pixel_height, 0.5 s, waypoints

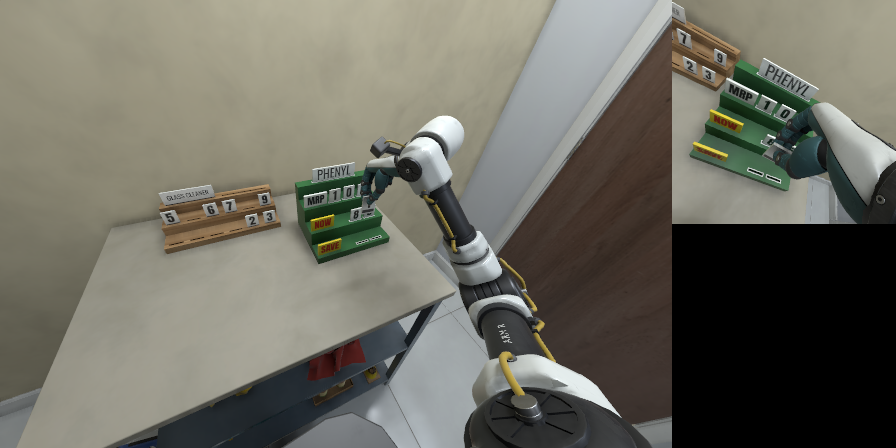R 100 329 492, -19 98 -2, -35 -5 94, 0, tips 15 38 123, 24 53 125, 7 52 125, -10 43 56, -22 42 51. Base. Head -28 35. Camera 513, 3 65 76, 100 -5 0

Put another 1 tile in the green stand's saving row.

R364222099501493501501t501512496i499494498m499493497r500500500l500500500 B500500500
